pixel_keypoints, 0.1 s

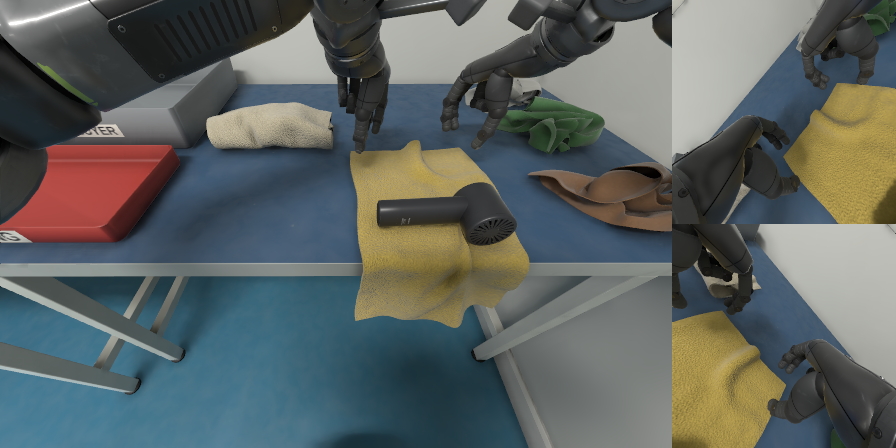R 215 -155 396, 0 66 75, -35 -70 62, 48, tips 15 15 125, 24 78 125, 6 78 125, -10 40 66, -21 39 60. L 48 -144 380, 0 67 75, -33 70 -63, 48, tips 15 -15 125, 24 -79 126, 6 -78 126, -10 -40 66, -22 -39 60. Base. Head 0 20. Camera 1033, 0 -66 -75

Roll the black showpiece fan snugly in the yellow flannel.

R664228500642376496612346504t500500500i500499500m500501500r499500500l500500500 L537234528522382524533353521t500500500i500500500m500500500r500500499l500500500 B500500500
